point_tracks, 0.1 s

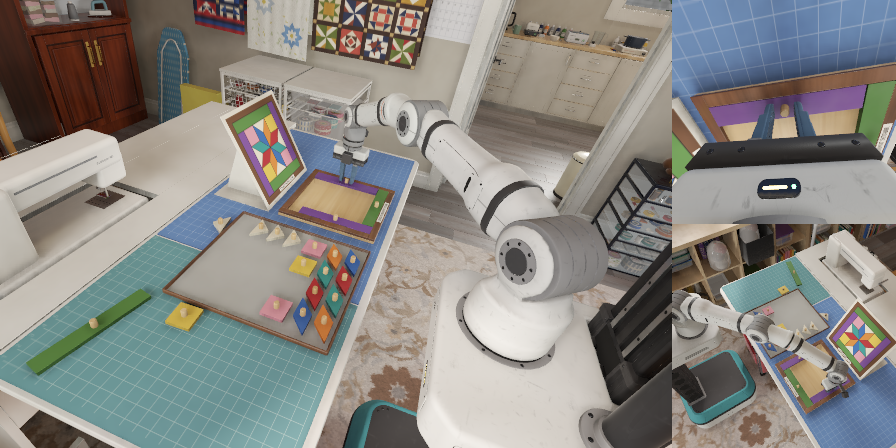R 38 -159 1271, -13 79 60, 91 33 -24, 28. Base. Camera 662, 12 -80 -59
0: (351.1, 146.1, 1.199)
1: (339.7, 175.6, 1.277)
2: (352.2, 179.7, 1.265)
base: (0.000, 0.000, 0.000)

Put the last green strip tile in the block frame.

0: (351.6, 143.4, 1.193)
1: (340.0, 173.1, 1.271)
2: (352.6, 177.2, 1.259)
